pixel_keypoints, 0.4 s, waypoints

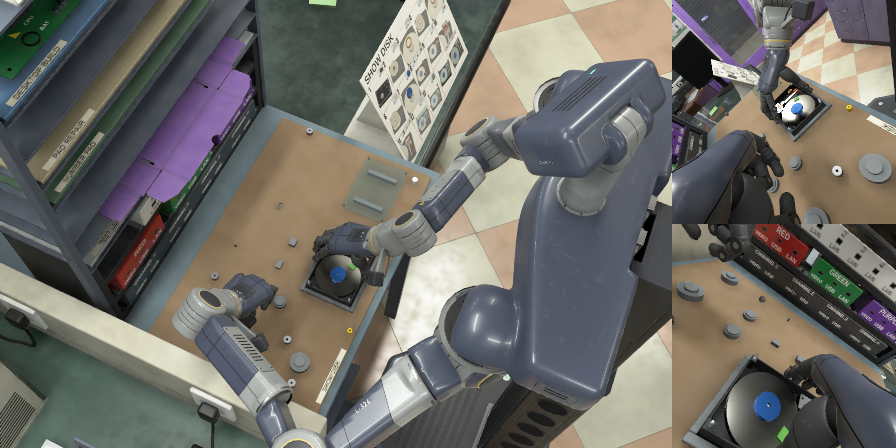R 12 89 1602, -11 52 85, -90 -41 13, 96, tips 14 -12 123, 21 105 125, 4 104 126, -13 104 122, -28 99 105. L -150 175 1470, -2 49 87, -58 71 -41, 10, tips 17 -29 106, 18 -65 107, 6 -43 74, -10 -40 66, -21 -39 60. Base. Camera 2359, 3 -48 -88

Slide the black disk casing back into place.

R512520501530580500480546501t501492496i500509496m500509496r500509496l500511493 L417596500417643500426626500t500500500i500500500m500500500r500500500l501500499 B500500500
